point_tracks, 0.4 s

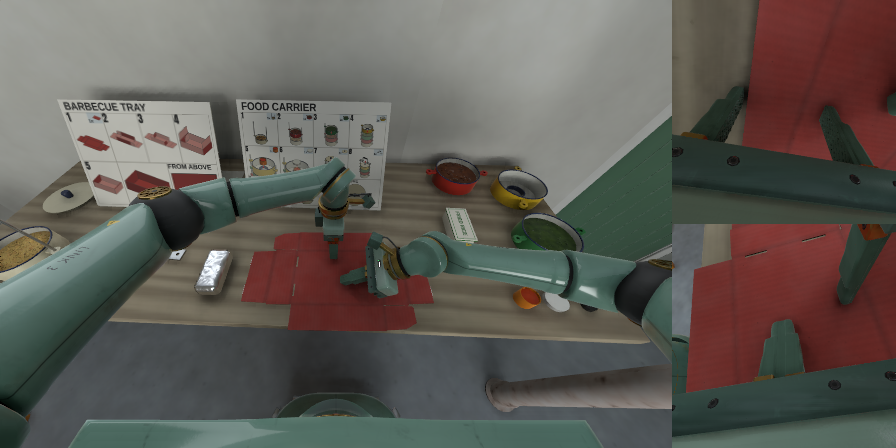R 25 136 548, -78 37 50, 2 -79 61, 0. L -6 48 618, -1 66 75, -1 75 -66, 80. Base. Head 0 52. Camera 530, 0 -62 -78
0: (389.5, 265.1, 0.488)
1: (345.3, 282.5, 0.542)
2: (345.2, 274.8, 0.554)
10: (332.8, 209.5, 0.529)
11: (332.6, 255.6, 0.585)
12: (333.1, 226.5, 0.652)
base: (0.000, 0.000, 0.000)
head: (0.001, 0.899)

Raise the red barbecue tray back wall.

0: (388.3, 267.4, 0.495)
1: (345.6, 285.1, 0.551)
2: (345.5, 277.5, 0.563)
10: (332.8, 209.2, 0.515)
11: (332.6, 256.5, 0.571)
12: (333.1, 226.7, 0.638)
